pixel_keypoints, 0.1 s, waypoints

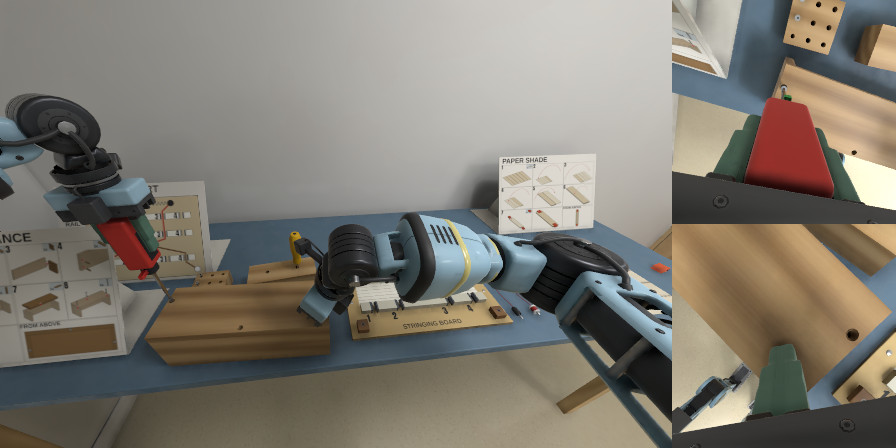R -49 180 468, -34 64 68, 47 -51 72, 0. L -370 40 414, 0 82 57, 98 -10 15, 42. Base. Camera 548, 0 -82 -57

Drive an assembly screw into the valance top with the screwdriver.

R494595522473639518479628518 L268455531320537523290541529 B499500500
